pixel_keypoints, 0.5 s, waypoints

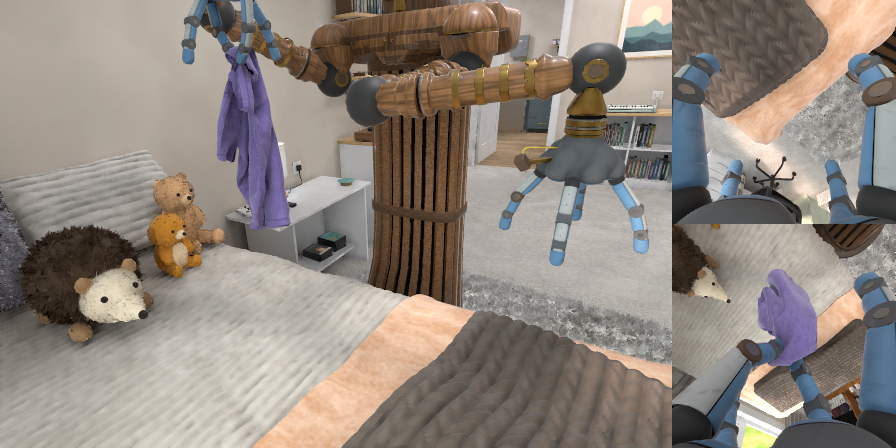R -214 -361 845, 7 93 37, 79 18 -59, 1, tips 0 -8 180, 116 0 177, 0 13 180, -115 0 177. L 431 15 736, 7 92 38, -81 -17 56, 195, tips 0 110 179, 110 0 179, 0 -110 179, -110 0 179. Base. Camera 618, -7 -93 -37

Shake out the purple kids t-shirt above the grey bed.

R397258558405343553408343558t500533475m500455462r500500500 L737418498666497498798529498 B500500500
